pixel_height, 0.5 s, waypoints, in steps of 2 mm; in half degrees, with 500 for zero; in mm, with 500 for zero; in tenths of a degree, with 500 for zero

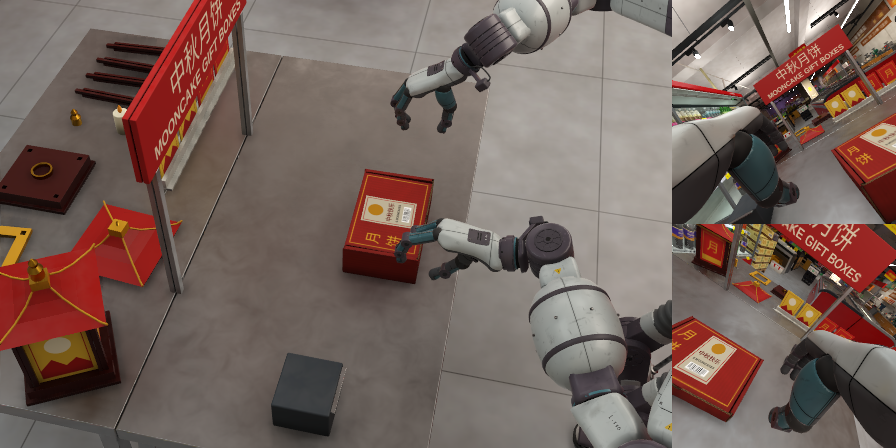R 199 1245 1452, 0 100 0, -98 0 21, 60, tips 21 17 153, 30 98 154, 6 98 155. L 169 1259 1063, -60 79 13, 77 61 -17, 60, tips 21 -18 153, 30 -98 155, 6 -98 154. Base. Camera 2246, 0 74 68, 100 0 0

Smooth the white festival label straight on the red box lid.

R422122501500500500500t500500500i500500500m500500500 L419264496499499495499t500500500i500500500 B500500500
